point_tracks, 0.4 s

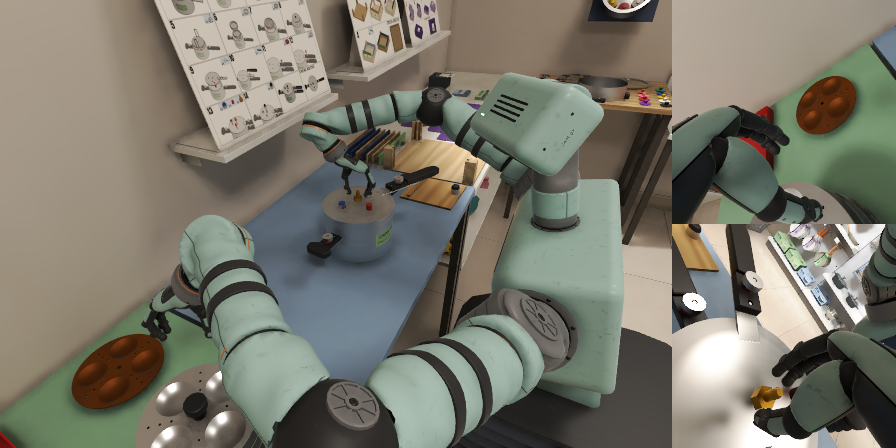R 58 -88 1041, 5 83 55, 97 9 -22, 34, tips 13 16 104, 20 63 106, 5 63 105. L -236 169 609, 5 83 56, 99 1 -10, 59, tips 12 -4 104, 18 -75 105, 3 -76 105. Base. Camera 685, -5 -83 -56
0: (355.8, 148.4, 0.975)
1: (346.9, 189.6, 1.047)
2: (366.5, 190.9, 1.035)
3: (0.013, 0.016, 0.104)
4: (0.020, 0.063, 0.106)
5: (0.005, 0.063, 0.105)
10: (162.5, 273.0, 0.542)
11: (209.7, 331.3, 0.605)
12: (161.8, 329.5, 0.613)
13: (0.012, -0.004, 0.104)
14: (0.018, -0.075, 0.105)
15: (0.003, -0.076, 0.105)
base: (0.000, 0.000, 0.000)

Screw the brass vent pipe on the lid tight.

0: (355.7, 148.2, 0.975)
1: (348.8, 193.1, 1.029)
2: (364.5, 186.7, 1.054)
10: (162.5, 272.9, 0.542)
11: (209.8, 331.2, 0.605)
12: (161.8, 329.4, 0.613)
13: (0.012, -0.003, 0.104)
14: (0.018, -0.076, 0.105)
